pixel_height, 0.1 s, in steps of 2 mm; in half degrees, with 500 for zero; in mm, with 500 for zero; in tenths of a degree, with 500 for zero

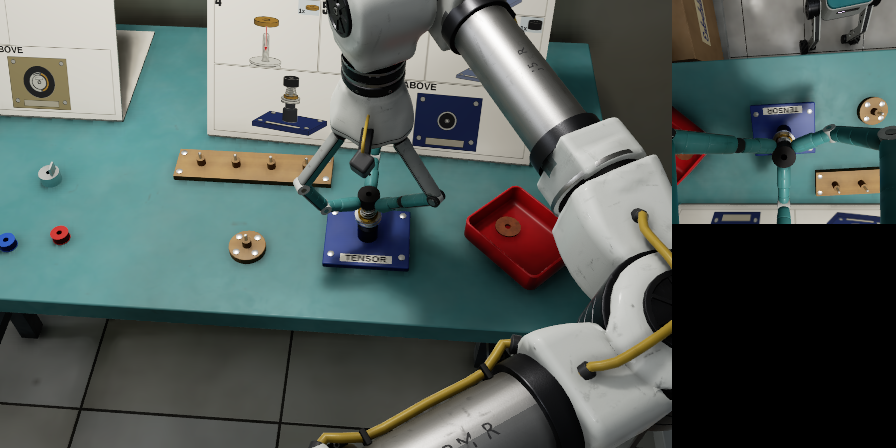R 28 694 563, 0 100 0, -79 0 61, 19, tips 0 -16 166, 14 8 167, -14 8 166. Base. Camera 1622, -1 78 62, 100 1 0

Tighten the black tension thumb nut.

R367213464500519500499t500499500
